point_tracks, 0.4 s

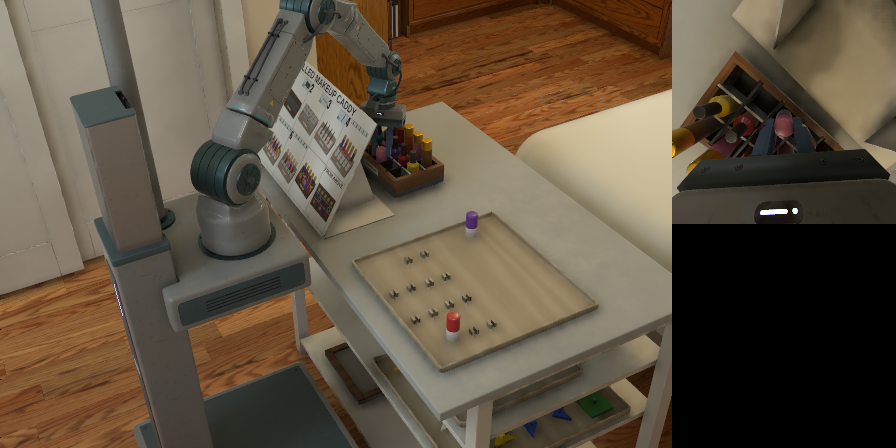R 116 -187 2102, 0 89 45, -96 -12 24, 25. Camera 1161, -5 -81 -59
0: (381.6, 104.5, 2.048)
1: (389.2, 150.4, 2.096)
2: (371.9, 148.7, 2.107)

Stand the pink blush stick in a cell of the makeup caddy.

0: (381.7, 107.7, 2.053)
1: (392.2, 153.7, 2.100)
2: (369.2, 151.4, 2.115)
